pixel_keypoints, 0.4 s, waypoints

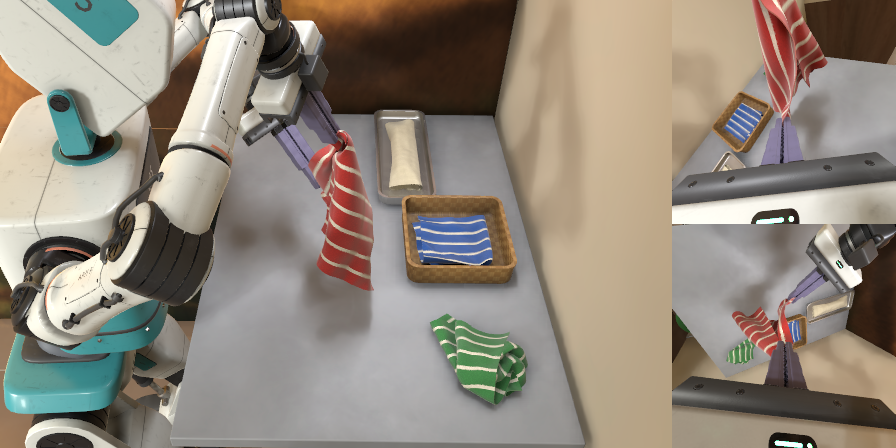R -10 -134 955, 35 43 83, 29 -89 34, 2. L -30 -78 1161, 57 81 14, -76 59 -29, 2. Base. Camera 938, 0 -73 -68

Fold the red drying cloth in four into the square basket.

R446288502477371503480355503 L436310494469400509477393506 B500500500
